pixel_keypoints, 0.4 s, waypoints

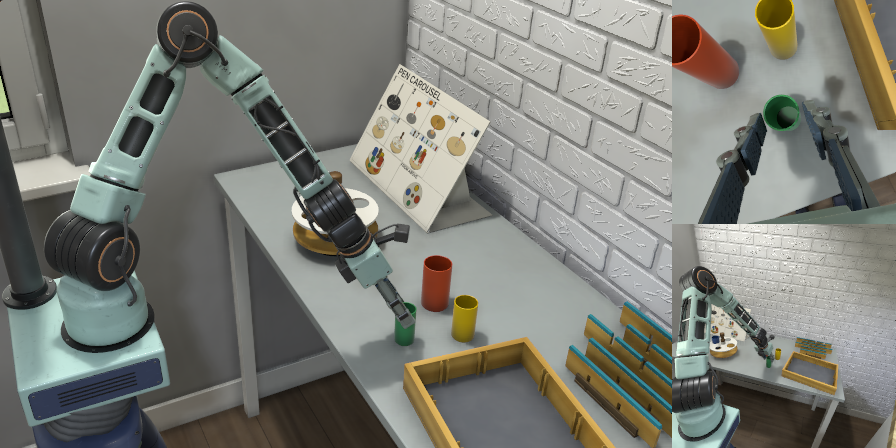R 119 157 1395, 46 67 58, 28 51 -81, 47. Base. Camera 958, 0 -85 -53

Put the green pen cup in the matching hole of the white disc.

R534563500557611496567637504 B500500500
